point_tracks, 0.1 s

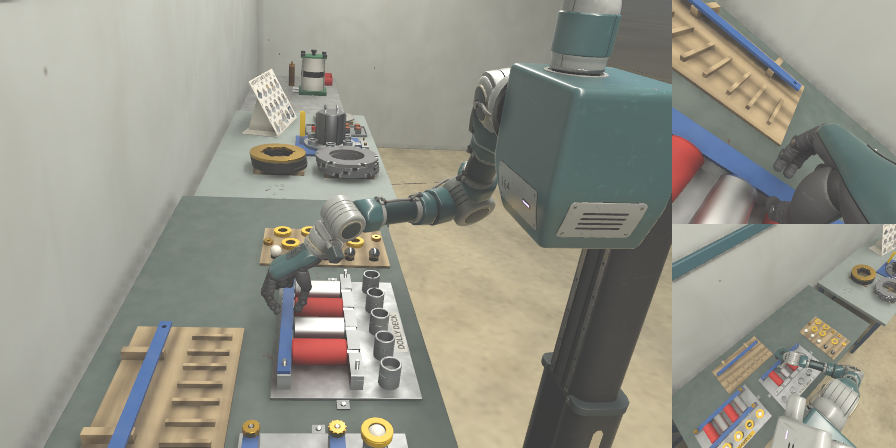R -100 169 1107, -5 90 42, -100 -2 -7, 27, tips 15 26 124, 24 68 126, 7 68 126, -10 41 63, -22 39 57. Base. Camera 693, 5 -90 -42
0: (287.3, 253.9, 1.056)
1: (298.1, 305.3, 1.109)
2: (275.0, 305.0, 1.105)
3: (0.015, 0.026, 0.124)
4: (0.024, 0.068, 0.126)
5: (0.007, 0.068, 0.126)
6: (-0.010, 0.041, 0.063)
7: (-0.022, 0.039, 0.057)
base: (0.000, 0.000, 0.000)

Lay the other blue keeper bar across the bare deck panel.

0: (275.8, 244.9, 1.027)
1: (288.8, 298.0, 1.080)
2: (262.4, 297.7, 1.076)
3: (0.015, 0.023, 0.124)
4: (0.024, 0.071, 0.126)
5: (0.007, 0.071, 0.126)
6: (-0.010, 0.040, 0.065)
7: (-0.021, 0.039, 0.059)
